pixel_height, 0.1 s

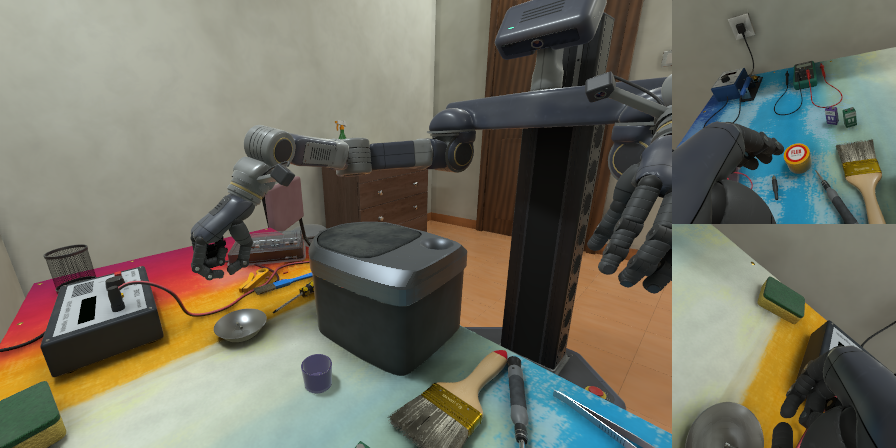R -201 227 485, 0 100 0, -82 0 -57, 0, tips 18 37 106, 18 57 108, 6 44 74, -10 40 66, -22 39 60. L 285 145 318, -38 92 9, 52 13 84, 96, tips 15 12 123, 21 -106 124, 4 -106 125, -13 -107 122, -28 -104 102. Camera 332, -2 29 96, 100 6 0

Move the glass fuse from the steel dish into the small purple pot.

R227287083t499500500i500500500m500500500r500500500l500500500 L601269166
